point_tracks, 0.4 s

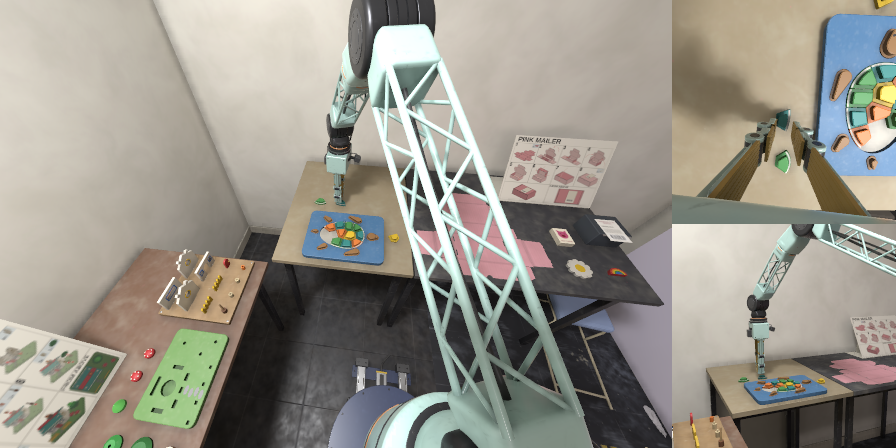R 15 -135 1126, 1 67 75, -24 72 -65, 31. Base. Camera 1582, 0 -65 -76
0: (338.4, 173.1, 1.037)
1: (339.5, 190.7, 1.143)
2: (337.0, 197.7, 1.110)
base: (0.000, 0.000, 0.000)

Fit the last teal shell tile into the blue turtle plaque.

0: (338.6, 173.2, 1.038)
1: (339.5, 190.3, 1.145)
2: (336.9, 197.4, 1.113)
